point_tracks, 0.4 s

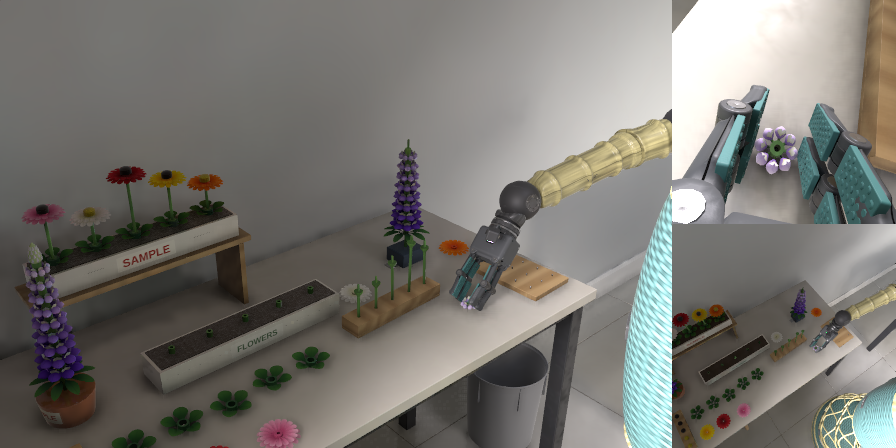R 279 149 1545, -50 86 -11, -69 -31 65, 36. Camera 863, -2 -89 -45
0: (494.6, 244.6, 1.558)
1: (478.7, 299.0, 1.526)
2: (457.0, 288.9, 1.563)

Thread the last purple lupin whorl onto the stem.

0: (493.5, 221.4, 1.542)
1: (476.9, 275.8, 1.510)
2: (455.3, 266.1, 1.547)
